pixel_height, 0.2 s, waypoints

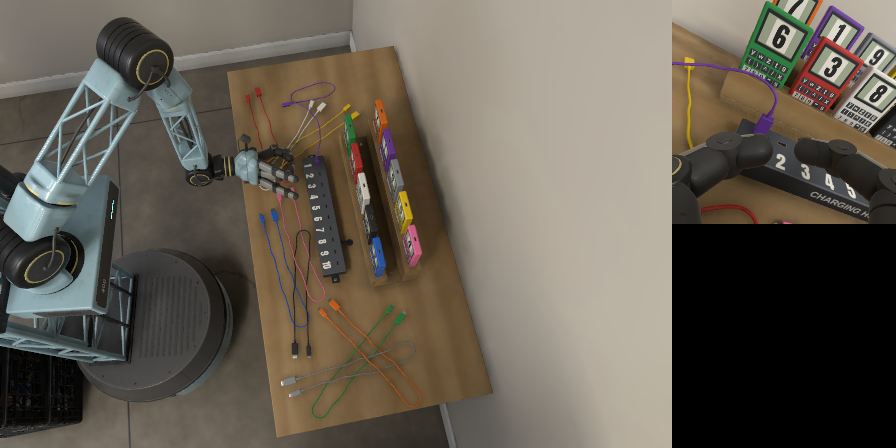R -132 1329 701, 98 14 15, 20 -43 -88, 17, tips 0 -21 158, 30 124 157, 0 19 160, -30 125 156. Base. Camera 1420, 0 94 35, 100 0 0

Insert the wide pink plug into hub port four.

R292163090462499510501t500500500i500499501m500500500r500500500 B499500500
